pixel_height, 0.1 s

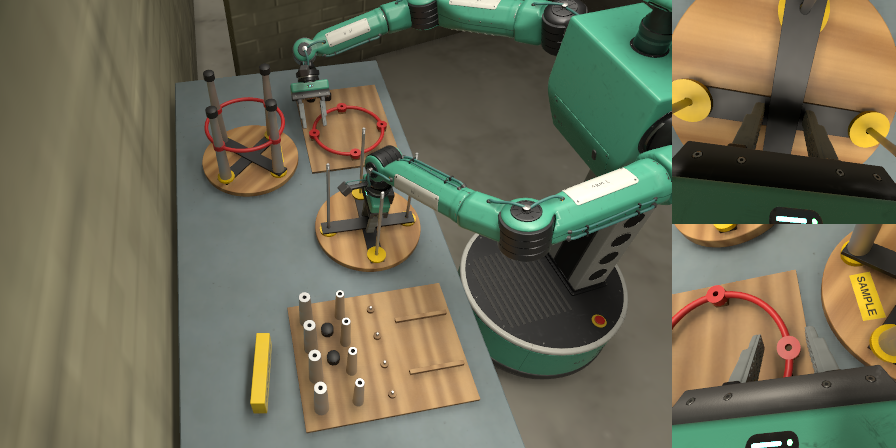R -62 1115 1258, 14 71 -69, -98 1 -19, 49. L 87 1139 909, -13 99 -2, -17 0 99, 46. Base. Camera 1172, 0 79 62, 100 0 0

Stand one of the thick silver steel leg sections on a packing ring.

R313122057 L368217041500500500505 B500500500
